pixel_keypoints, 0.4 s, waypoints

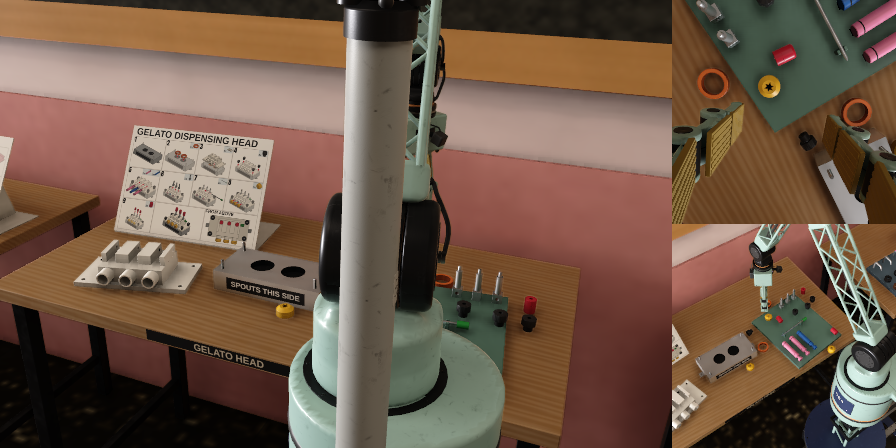R 153 -11 1455, -4 92 38, -82 18 -54, 90. Base. Camera 765, 2 -92 -40

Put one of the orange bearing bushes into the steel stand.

R604468565616534553583540576
